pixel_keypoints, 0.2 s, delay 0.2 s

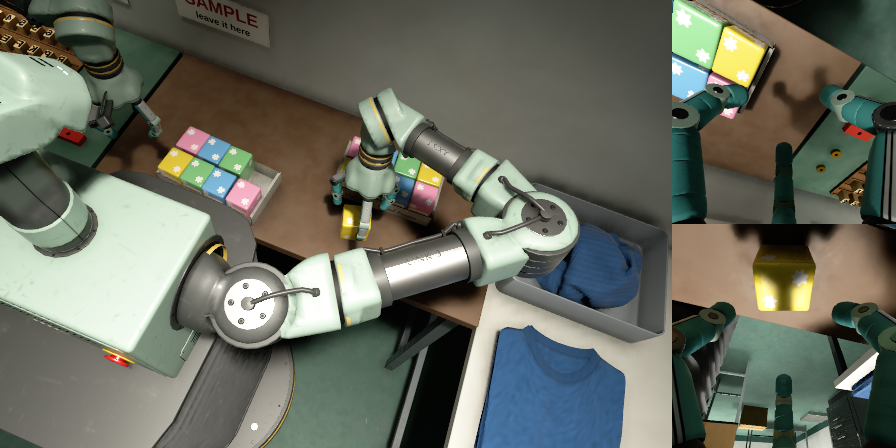R 50 -23 887, -11 60 79, 83 49 -26, 92, tips 0 -54 147, 47 27 147, -47 27 146. L -400 -199 883, -9 44 89, -82 47 -32, 69, tips 0 43 147, 37 -21 147, -37 -21 147. Base. Camera 907, 9 -44 -90

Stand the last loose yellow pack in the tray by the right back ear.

R529436545500474540541513542t500502500i497499500m503498500 L277284500275364499321335501t500500500i500500500m500500500 B500500500
